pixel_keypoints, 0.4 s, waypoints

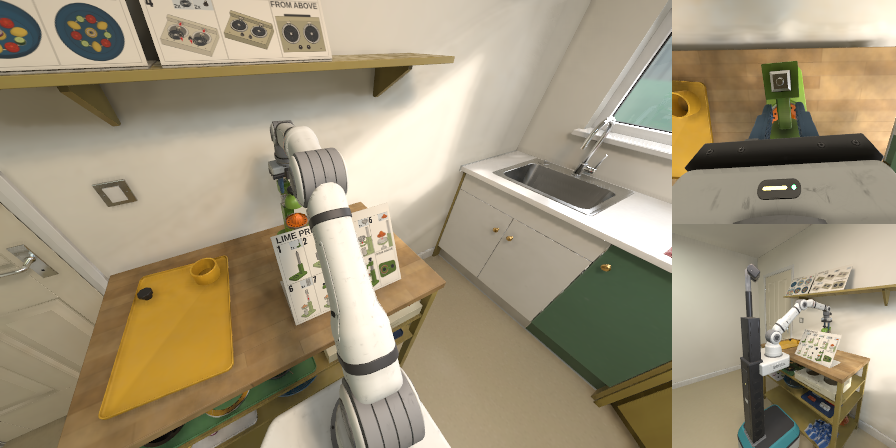R -186 -138 884, -11 64 76, 86 -33 40, 33. Base. Camera 726, 0 -77 -63

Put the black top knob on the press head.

R425407431421452439436446440
